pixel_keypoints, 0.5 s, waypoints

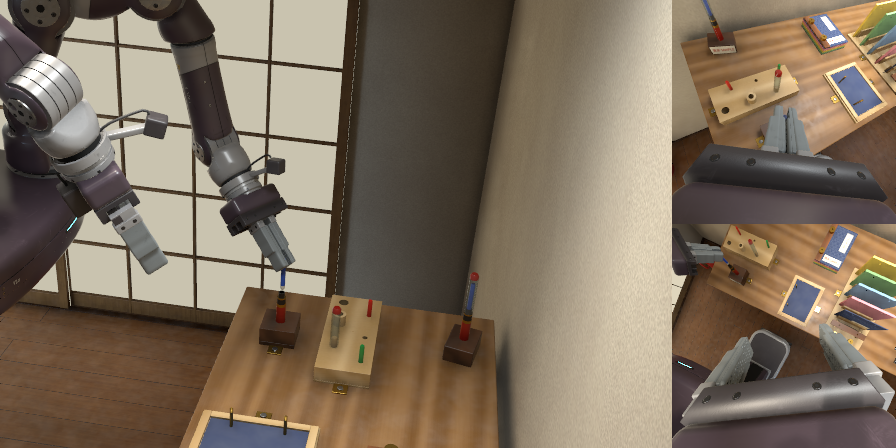R -240 19 1061, 32 71 63, 47 46 -75, 94. L -87 60 1415, 50 86 -8, -67 32 -67, 6. Base. Camera 898, 7 -87 -49

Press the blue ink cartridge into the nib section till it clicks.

R256412500291489500319556500 L409464502441561504450555501 B500500500
